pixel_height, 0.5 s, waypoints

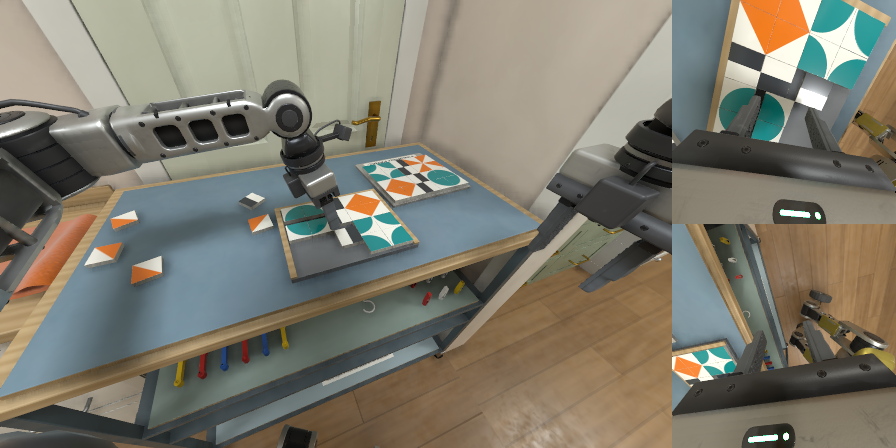R 278 214 172, 0 100 0, 33 0 -94, 52. L -21 291 358, 23 97 12, 45 0 -89, 63. Base. Head 10 42. Camera 368, 0 67 74, 100 0 0

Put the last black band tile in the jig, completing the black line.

R565260154 L254186072482444520500 B500500500
